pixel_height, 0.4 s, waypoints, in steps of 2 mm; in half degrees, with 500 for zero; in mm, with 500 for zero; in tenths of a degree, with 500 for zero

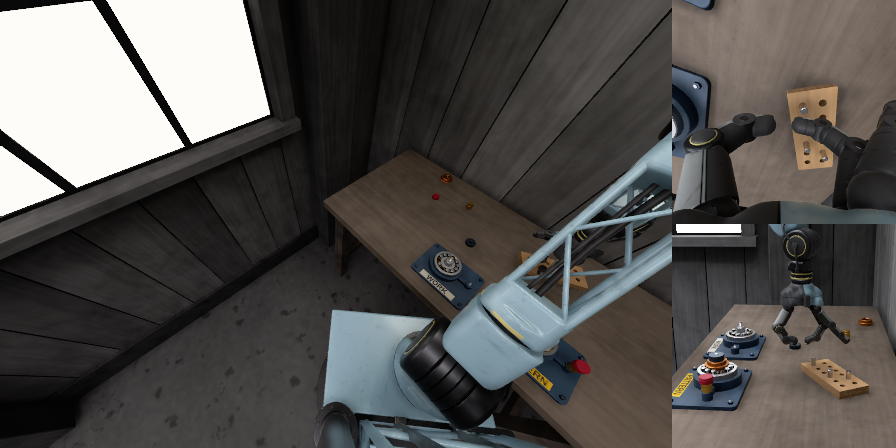R 736 739 351, 0 100 -1, 53 1 85, 19, tips 0 -22 158, 30 125 157, 0 20 160, -30 123 158. Base. Camera 1690, 0 81 58, 100 0 0

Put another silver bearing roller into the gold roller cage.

R567267468500490500501t500500500i500500500m500500500r500503498 B500500500
